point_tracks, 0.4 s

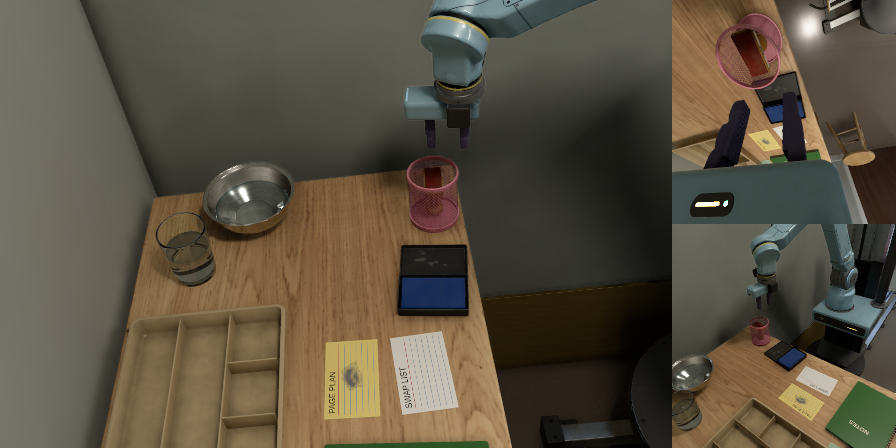R 184 -126 1123, 13 66 74, 98 2 -19, 36. Camera 1659, -12 -70 -70
0: (458.1, 73.1, 1.034)
1: (439.9, 138.2, 1.128)
2: (478.0, 138.1, 1.117)

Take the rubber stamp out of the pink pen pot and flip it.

0: (435.1, 89.4, 1.086)
1: (419.4, 150.2, 1.180)
2: (455.7, 148.9, 1.171)
